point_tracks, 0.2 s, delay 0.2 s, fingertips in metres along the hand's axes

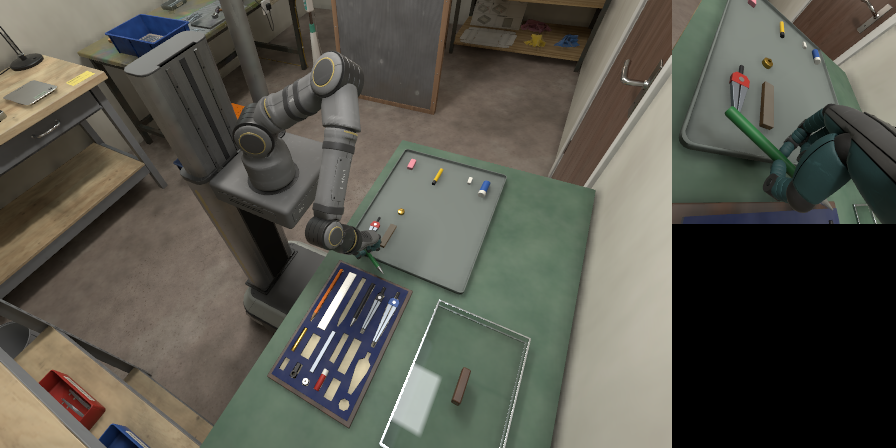R 83 77 889, 11 61 79, 87 -44 21, 1, tips 15 29 90, 15 47 92, 6 38 54. Base. Camera 799, -11 -61 -79
0: (365.0, 224.9, 0.795)
1: (363.5, 254.6, 0.887)
2: (370.3, 250.9, 0.891)
3 thumb: (0.015, 0.029, 0.090)
4 index: (0.015, 0.047, 0.092)
5 middle: (0.006, 0.038, 0.054)
base: (0.000, 0.000, 0.000)

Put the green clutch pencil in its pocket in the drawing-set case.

0: (355.6, 246.9, 0.759)
1: (354.4, 273.7, 0.854)
2: (362.4, 273.6, 0.852)
3 thumb: (0.015, 0.032, 0.088)
4 index: (0.016, 0.043, 0.090)
